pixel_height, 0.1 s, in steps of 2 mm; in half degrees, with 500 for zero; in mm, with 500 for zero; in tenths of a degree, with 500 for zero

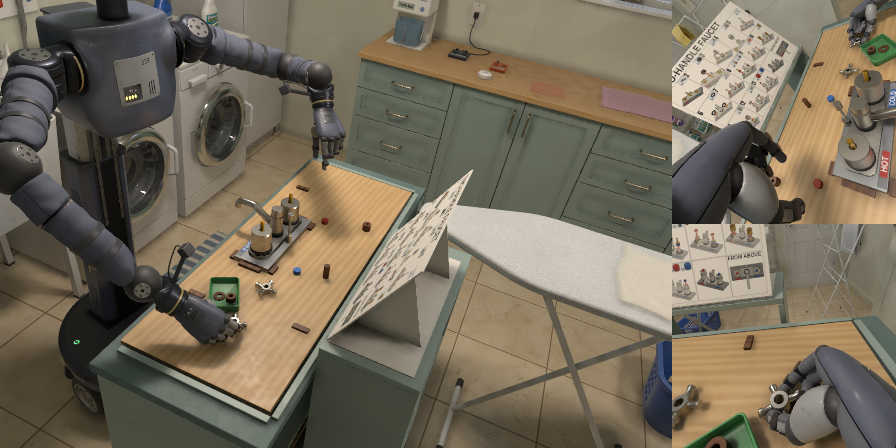R -117 898 839, 45 73 52, 75 0 -66, 9, tips 16 29 125, 15 64 125, 7 43 69, -10 41 61, -21 40 55. L 47 719 1295, 0 100 0, -39 0 92, 30, tips 15 -16 125, 15 -78 126, 6 -43 74, -10 -40 66, -22 -39 59. Base. Camera 1774, 7 58 81, 99 -12 0

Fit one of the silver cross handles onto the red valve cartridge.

R232321439500500500491t499505498i500495499m500500500r500500500l500500500 L319159527500500500499t500499500m500500499r500500500l501500501 B500500500
